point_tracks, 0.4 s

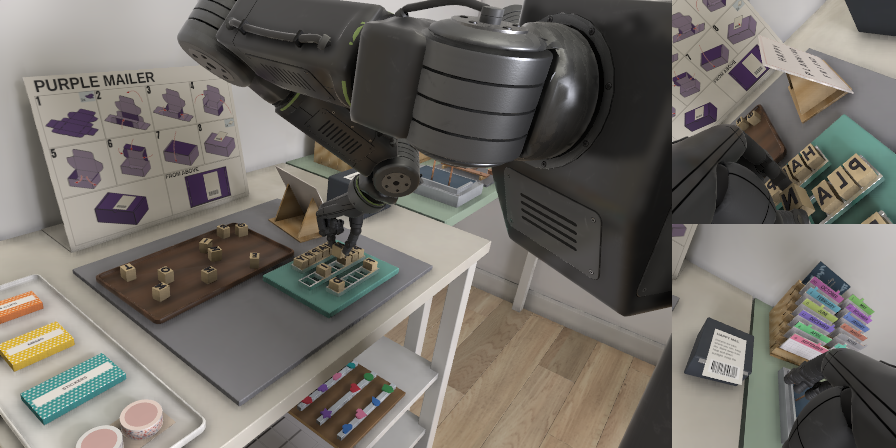R 231 -196 975, -9 90 43, -37 -43 82, 81, tips 13 -10 103, 18 89 104, 3 90 105, -11 90 102, -24 88 86. L 5 37 863, -9 90 44, 77 34 -54, 8, tips 13 -24 104, 13 -52 105, 6 -37 53, -8 -35 47, -18 -35 43. Base. Camera 1275, 9 -90 -43
0: (465.5, 58.6, 0.923)
1: (468.6, 129.6, 0.933)
2: (439.3, 115.9, 1.016)
3: (0.013, -0.010, 0.103)
4: (0.018, 0.089, 0.104)
5: (0.003, 0.090, 0.105)
6: (-0.011, 0.090, 0.102)
7: (-0.024, 0.088, 0.086)
10: (344.8, 179.5, 0.811)
11: (344.3, 247.2, 0.856)
12: (331.8, 241.4, 0.871)
13: (0.013, -0.024, 0.104)
14: (0.013, -0.052, 0.105)
15: (0.006, -0.037, 0.053)
16: (-0.008, -0.035, 0.047)
17: (-0.018, -0.035, 0.043)
base: (0.000, 0.000, 0.000)

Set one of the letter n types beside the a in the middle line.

0: (465.8, 58.6, 0.923)
1: (468.7, 129.6, 0.934)
2: (439.5, 115.9, 1.016)
10: (343.1, 189.4, 0.821)
11: (341.5, 255.5, 0.866)
12: (332.5, 251.5, 0.877)
13: (0.013, -0.036, 0.101)
14: (0.015, -0.040, 0.101)
16: (-0.009, -0.035, 0.047)
17: (-0.018, -0.034, 0.044)
